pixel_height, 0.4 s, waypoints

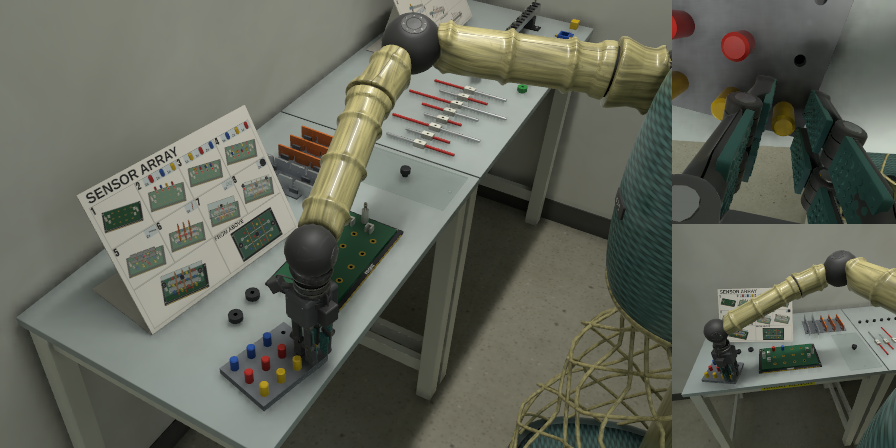R -30 1016 877, 0 100 0, 69 0 72, 24. Camera 1058, 1 64 77, 100 -1 0

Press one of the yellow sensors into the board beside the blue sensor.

R312344042500500500476
